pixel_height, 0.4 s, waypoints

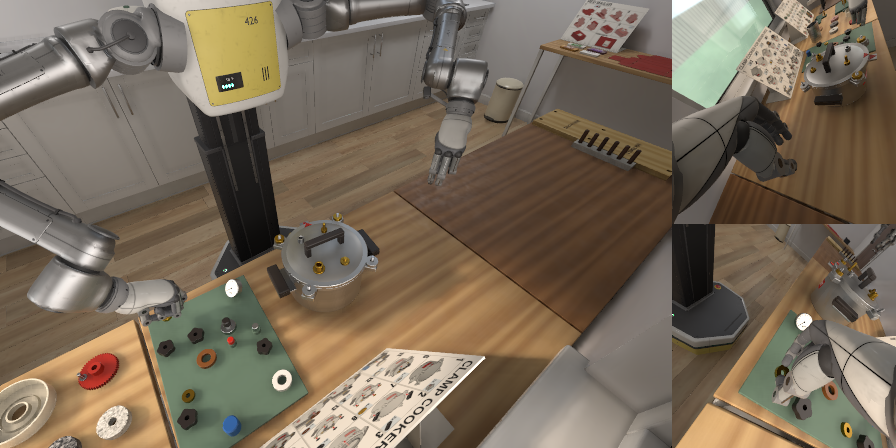R -378 659 353, -9 99 -6, 81 11 57, 7, tips 17 35 123, 19 68 124, 7 47 75, -11 45 66. L 266 471 654, 0 100 0, 30 0 96, 32, tips 15 -27 135, 26 -74 136, 7 -75 136, -11 -43 71. Base. Camera 703, 1 71 71, 100 -2 0

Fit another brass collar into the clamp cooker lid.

R201297089499502501493t501512496i501490496m500500496r500500498 L435173232500500500499t500500500m500500500r500500500 B500500500
